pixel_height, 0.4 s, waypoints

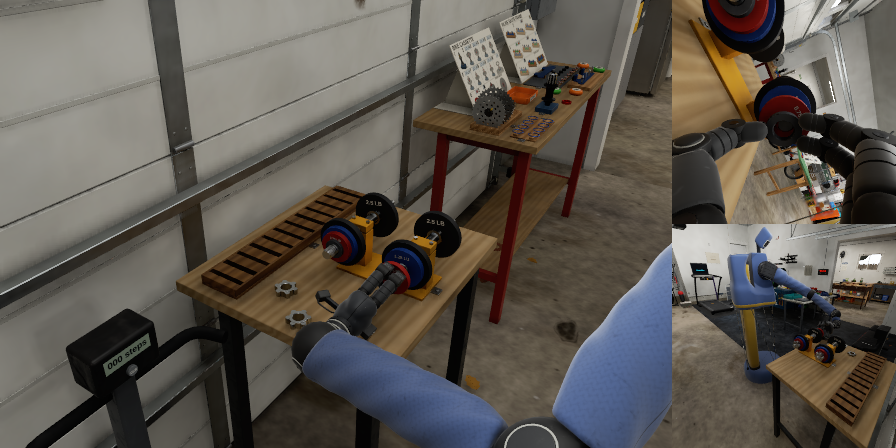R 114 728 999, 56 0 83, 35 -91 -23, 35, tips 0 -31 159, 15 26 160, -15 27 160. Base. Camera 831, 0 50 86, 100 -1 0

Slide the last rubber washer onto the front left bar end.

R390279105500500500485t500506498i500496498m500495498
